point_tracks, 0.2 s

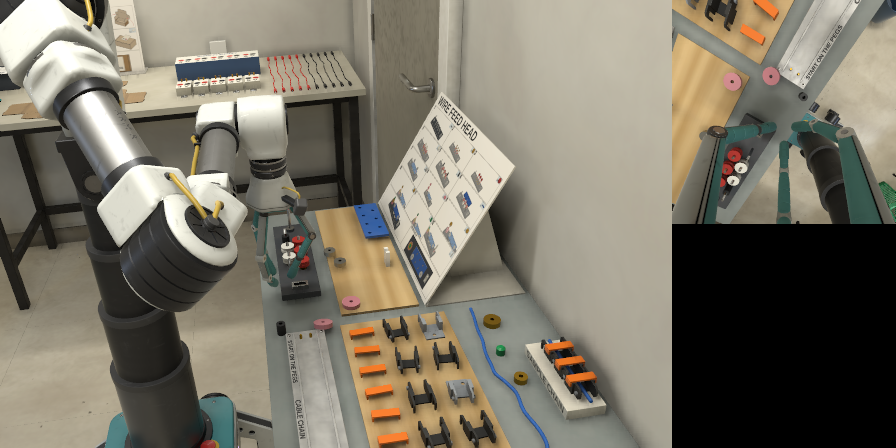R -101 90 1147, 4 86 51, -98 12 -13, 27, tips 0 -20 199, 17 10 199, -17 10 200. Camera 715, -5 -87 -49
0: (272.5, 215.1, 1.086)
1: (291.3, 271.7, 1.150)
2: (265.2, 275.1, 1.144)
3: (0.000, -0.020, 0.199)
4: (0.017, 0.010, 0.199)
5: (-0.017, 0.010, 0.200)

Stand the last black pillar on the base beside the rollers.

0: (270.9, 233.5, 1.060)
1: (290.8, 291.4, 1.121)
2: (264.0, 294.6, 1.116)
4: (0.016, 0.009, 0.199)
